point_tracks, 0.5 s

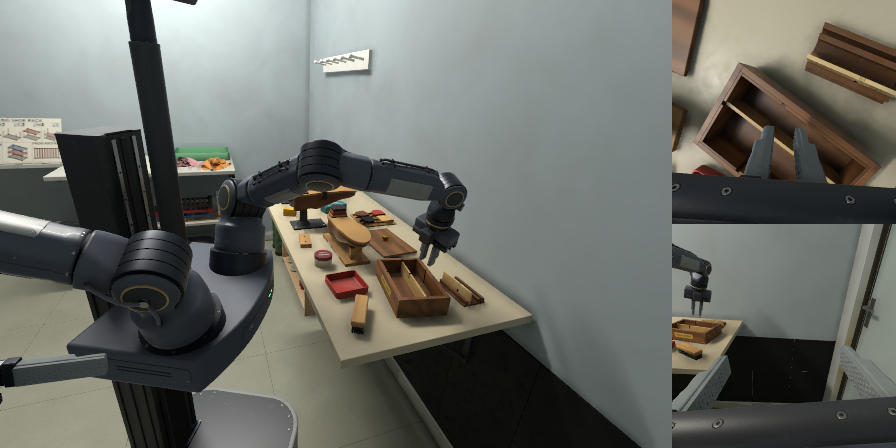R -232 160 284, 95 -1 32, 32 22 -92, 110. L 255 96 916, -5 79 62, 59 52 -61, 19. Base. Camera 1358, 5 -92 -38
0: (-128.0, 438.9, 0.245)
1: (93.6, 361.7, 0.344)
2: (24.7, 478.8, 0.224)
10: (436.7, 223.6, 0.843)
11: (431.7, 261.5, 0.904)
12: (421.0, 253.3, 0.929)
base: (0.000, 0.000, 0.000)

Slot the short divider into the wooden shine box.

0: (-128.1, 439.0, 0.245)
1: (93.5, 361.9, 0.344)
2: (24.5, 478.9, 0.224)
10: (439.6, 219.4, 0.861)
11: (435.7, 260.9, 0.905)
12: (427.9, 252.2, 0.939)
